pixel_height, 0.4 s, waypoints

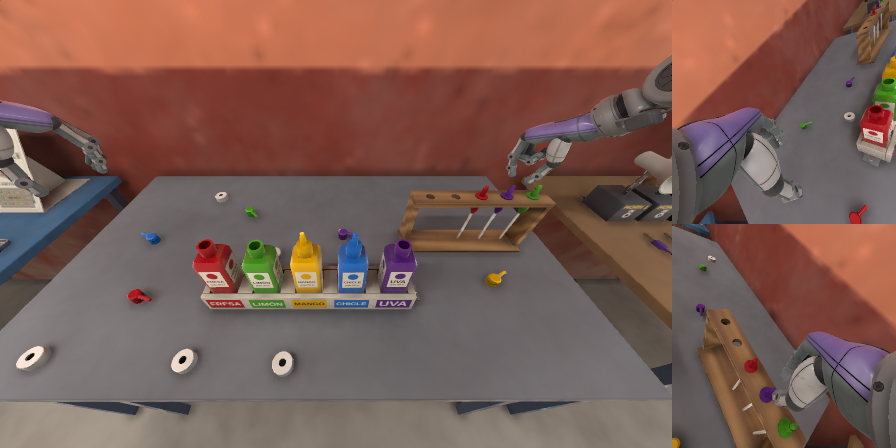R 403 269 420, 0 100 0, -50 0 86, 8, tips 15 30 124, 15 64 125, 7 43 74, -10 40 66. L -436 204 316, 0 100 0, -50 0 -86, 65, tips 15 -7 125, 21 -86 126, 4 -87 126, -12 -86 121. Base. Head 0 45. Camera 491, 0 71 71, 100 0 0

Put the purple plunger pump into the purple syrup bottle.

R511187187500500500494t500504500i501495500m500500500r500500500 L069175287500500500501i500499500m500499500r500500500 B500500500
